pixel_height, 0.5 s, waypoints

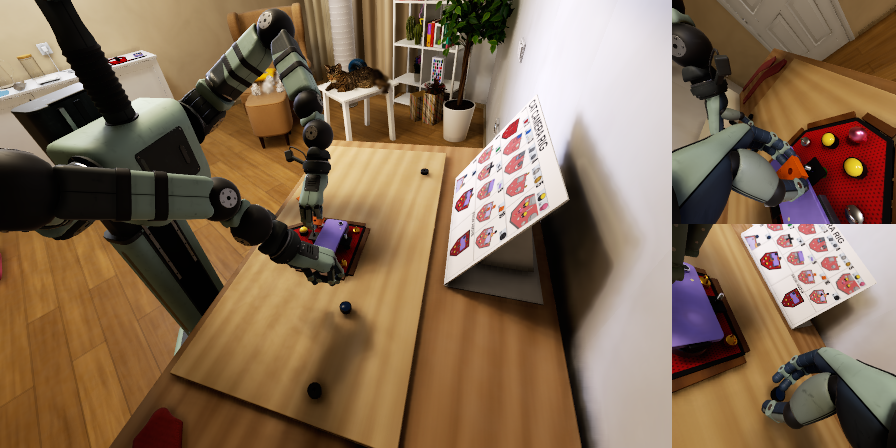R -85 512 407, 0 100 0, 100 0 1, 21, tips 12 22 105, 20 56 105, 5 57 106, -8 34 55. L -112 499 583, 1 100 0, 24 0 97, 25, tips 13 -19 105, 20 -57 106, 6 -58 105, -8 -35 50. Base. Camera 590, -8 66 75, 99 11 0

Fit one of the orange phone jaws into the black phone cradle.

R322278078500500500499t500500500i500500500m500499499r500500500 L310223083500504501497t500498500i500502500m499500500r500501503 B500500500
